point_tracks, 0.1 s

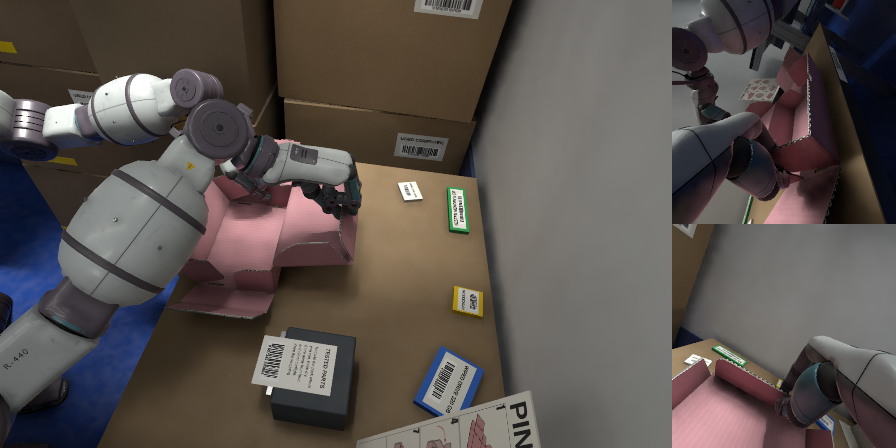R 15 -26 720, 33 61 72, 94 -16 -30, 0, tips 21 47 152, 24 69 155, 8 55 79. L -154 -70 909, 55 61 57, -27 -52 81, 0, tips 18 -51 152, 25 -65 155, 9 -56 79. Base. Camera 1415, 5 -67 -74
0: (318.4, 158.0, 0.634)
1: (338.2, 209.2, 0.723)
2: (349.1, 207.2, 0.717)
3: (0.021, 0.047, 0.152)
4: (0.024, 0.069, 0.155)
5: (0.008, 0.055, 0.079)
10: (226.0, 152.1, 0.840)
11: (263.7, 189.0, 0.917)
12: (264.9, 193.2, 0.901)
13: (0.018, -0.051, 0.152)
14: (0.025, -0.065, 0.155)
15: (0.009, -0.056, 0.079)
base: (0.000, 0.000, 0.000)

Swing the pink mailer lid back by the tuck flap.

0: (329.7, 139.3, 0.597)
1: (334.9, 192.7, 0.696)
2: (351.2, 191.8, 0.691)
3: (0.021, 0.037, 0.152)
4: (0.023, 0.079, 0.154)
5: (0.008, 0.055, 0.083)
10: (227.7, 154.9, 0.845)
11: (264.6, 191.4, 0.923)
12: (265.9, 195.7, 0.907)
13: (0.039, -0.084, 0.135)
14: (0.032, -0.034, 0.140)
